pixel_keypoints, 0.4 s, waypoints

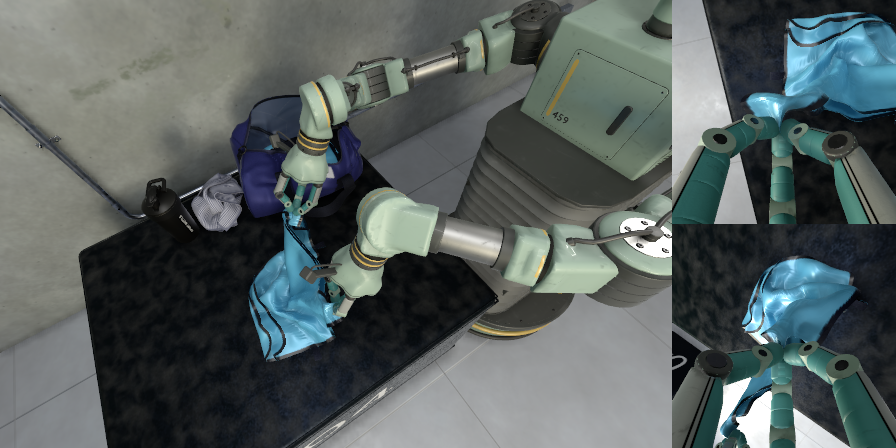R -90 -38 702, -29 72 63, 88 -6 47, 0, tips 0 -9 145, 5 5 146, -8 2 148. L 5 145 609, -29 64 71, -73 -63 27, 0, tips 0 5 147, 9 -7 147, -4 -4 148. Camera 834, -9 -54 -83

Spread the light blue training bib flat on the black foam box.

R435384437395456382424463434t500527481i465479464m538480462 L511565359453602342480652329t500468474i463523465m539524459
